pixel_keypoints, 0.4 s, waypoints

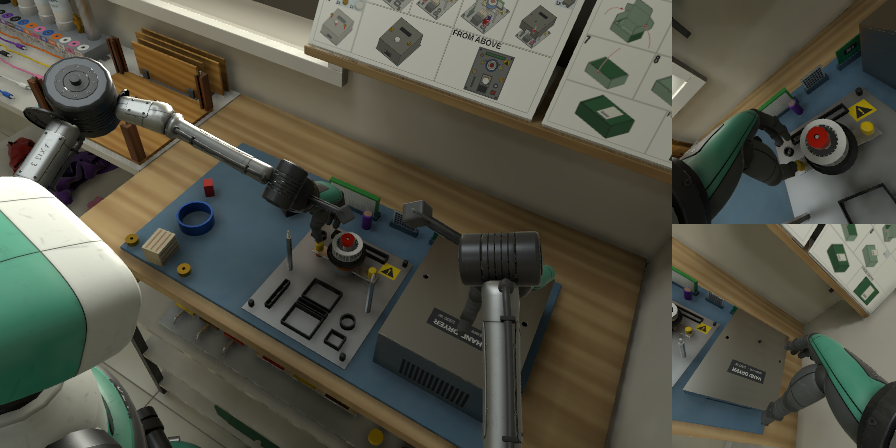R 201 98 663, -3 67 74, 65 -55 52, 96, tips 15 -12 123, 21 106 124, 4 106 125, -13 107 122, -28 104 102. L -20 10 980, -4 67 74, -52 62 -59, 34, tips 14 -23 125, 24 -71 125, 6 -72 126, -10 -40 66, -22 -39 59. Base. Camera 811, 4 -66 -75

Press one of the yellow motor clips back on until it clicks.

R675521500t500500500i500500500r500500500 L491440509483520506498491509t500500500i500500500m500500500r500500499l500500500
